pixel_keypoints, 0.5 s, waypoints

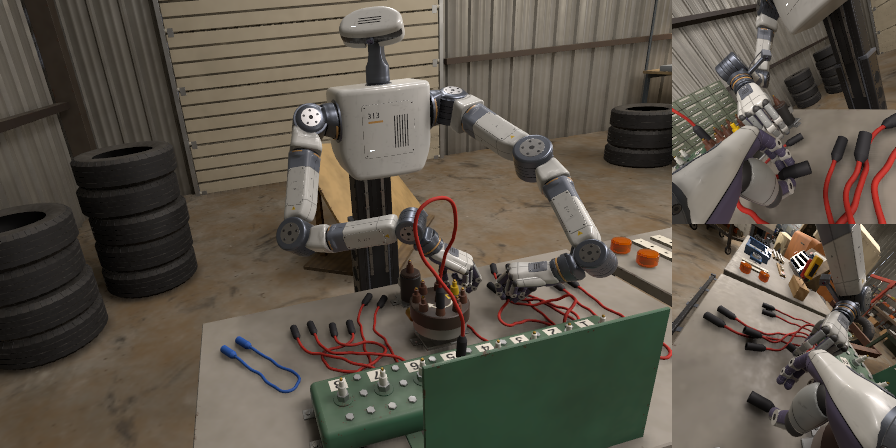R 319 162 1164, 17 87 47, 96 -4 -27, 33, tips 15 23 125, 23 70 126, 6 71 125, -9 40 66, -21 39 60. L 434 178 1121, -19 76 62, 93 35 -14, 13, tips 14 -31 124, 24 -58 126, 7 -60 125, -10 -43 56, -22 -42 51. Base. Camera 674, -9 -92 -37

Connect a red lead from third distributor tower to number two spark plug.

R619535502608593502632593500t500499500r500500499l500500500 L693554499676607500667603499t506482494i497511496m499509496r500500500l501501501 B500500500
